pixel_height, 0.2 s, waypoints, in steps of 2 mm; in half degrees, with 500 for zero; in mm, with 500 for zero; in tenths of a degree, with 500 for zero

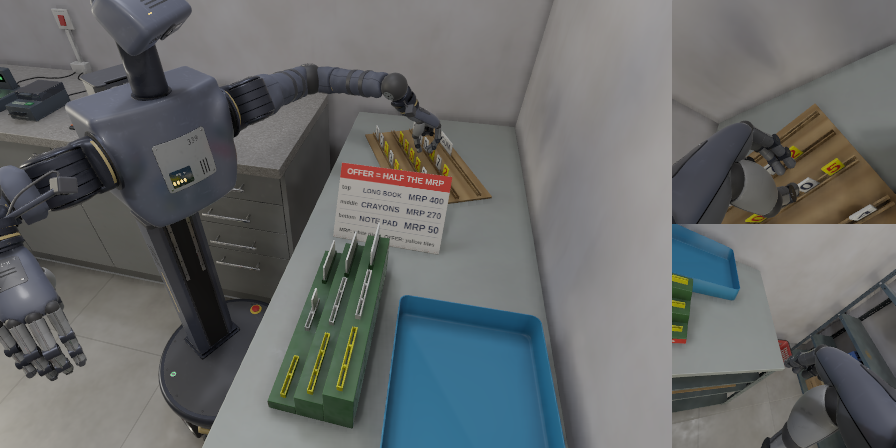R -392 486 333, 0 100 0, 61 0 -79, 96, tips 15 -12 123, 21 106 124, 4 106 125, -13 107 122, -28 104 102. L 263 636 1082, 1 100 0, -99 1 -15, 16, tips 15 -32 125, 24 -62 125, 6 -62 125, -10 -40 66, -21 -39 59. Base. Camera 1641, -1 66 76, 100 1 0

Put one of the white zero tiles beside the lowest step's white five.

R064331577t500500500 L425155482500497500501t500500500m500501500r500500500l500500500 B500500500
